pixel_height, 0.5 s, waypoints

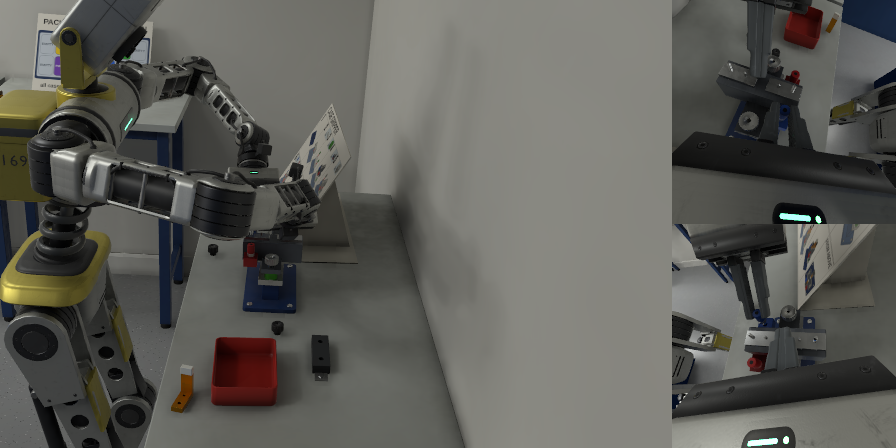R -66 675 1417, -22 64 73, 96 0 29, 0. L -118 685 1463, 12 65 -75, -99 0 -16, 14. Base. Camera 821, 4 42 91, 100 -8 0

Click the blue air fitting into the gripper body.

R276227147 L253225127500500500486 B500500500
